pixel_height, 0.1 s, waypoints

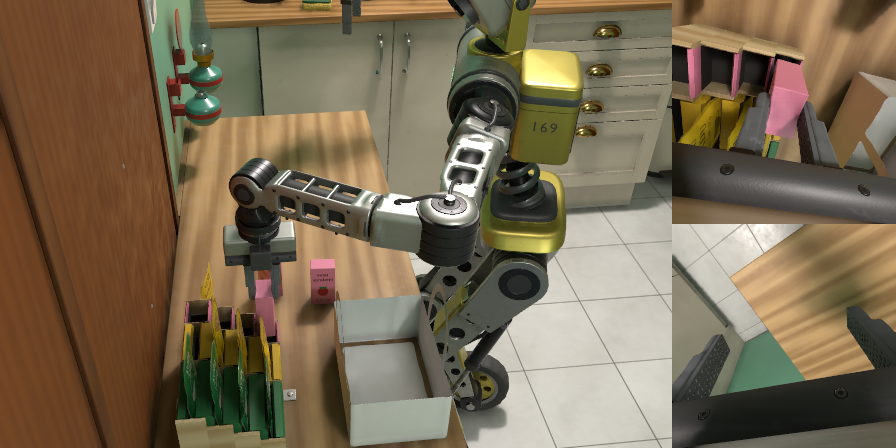R 37 641 1714, 0 100 0, -21 0 -98, 110. L -121 796 908, 0 100 0, 99 0 11, 27. Base. Camera 949, 0 59 81, 100 0 0

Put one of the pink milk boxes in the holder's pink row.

R351019308500500500500 L263303121500500499499 B500500500
